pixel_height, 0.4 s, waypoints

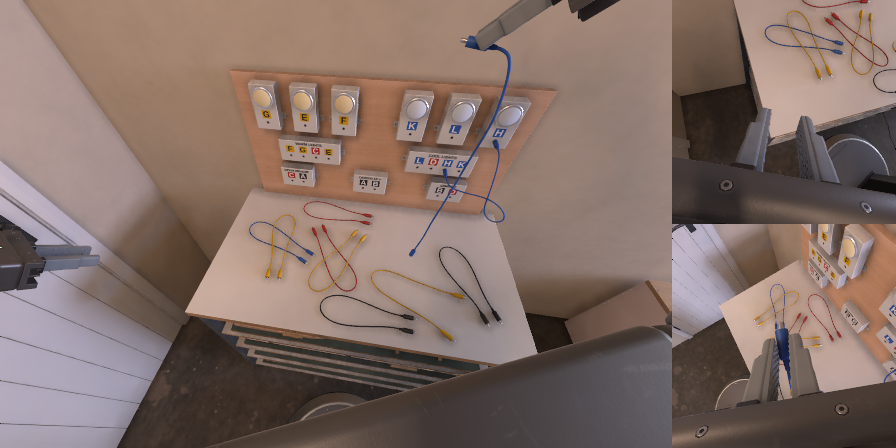R 198 94 397, -62 71 34, 48 0 87, 11. L -477 409 264, 39 74 54, 82 0 -58, 25. Base. Head -13 50. Camera 746, 0 77 64, 100 0 0

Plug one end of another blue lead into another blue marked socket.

R456128506500506500489 L085255337 B500500500
